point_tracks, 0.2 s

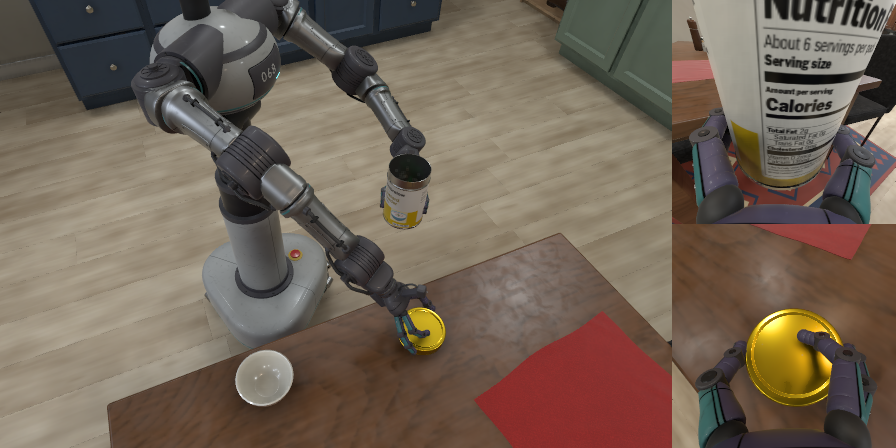R 152 171 802, 67 66 34, -38 70 -60, 59, tips 0 -36 96, 8 16 95, -8 52 94. L 133 -37 928, -14 79 -59, -99 -9 11, 70, tips 0 40 96, 8 -42 97, -8 -41 97. Camera 743, -2 -66 -75
0: (379.1, 279.8, 0.761)
1: (429.9, 304.6, 0.825)
2: (417.5, 342.9, 0.778)
3: (0.000, -0.036, 0.096)
4: (0.008, 0.016, 0.095)
5: (-0.008, 0.052, 0.094)
10: (405.3, 161.0, 0.999)
11: (379.7, 202.3, 0.933)
12: (425.5, 206.3, 0.923)
13: (0.000, 0.040, 0.096)
14: (0.008, -0.042, 0.097)
15: (-0.008, -0.041, 0.097)

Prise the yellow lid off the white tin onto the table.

0: (379.4, 280.6, 0.762)
1: (431.4, 299.9, 0.834)
2: (415.4, 349.5, 0.773)
3: (0.000, -0.046, 0.097)
4: (0.008, 0.041, 0.096)
5: (-0.008, 0.063, 0.088)
10: (405.5, 161.0, 0.999)
11: (383.7, 202.7, 0.932)
12: (421.9, 206.0, 0.924)
13: (0.000, -0.005, 0.083)
14: (0.008, -0.002, 0.091)
15: (-0.008, 0.002, 0.090)
